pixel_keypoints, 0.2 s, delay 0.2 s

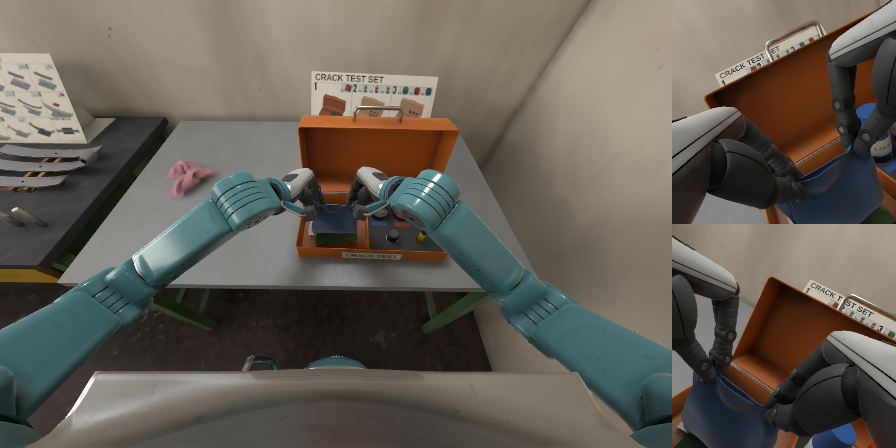R 38 -51 525, -36 40 84, -10 -91 39, 0, tips 14 37 125, 20 48 125, 3 47 126. L -41 -50 529, 36 40 84, -10 91 -39, 0, tips 15 -39 126, 21 -50 126, 5 -49 127. Base. Head 0 54. Camera 1399, 0 -58 -81

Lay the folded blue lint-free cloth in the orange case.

R541446516516491513515480513t503525490i500485494m501493496 L455449516481494515482483514t502475490i498515494m500509495 B500500500
